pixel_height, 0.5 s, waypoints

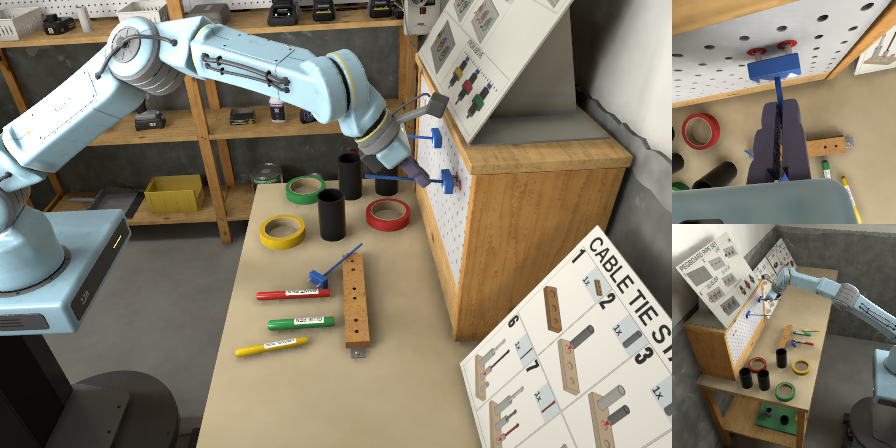R 110 377 650, 65 76 0, 1 0 -100, 3. Camera 643, -3 57 82, 100 5 0

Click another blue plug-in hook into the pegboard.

R433177265500500500497
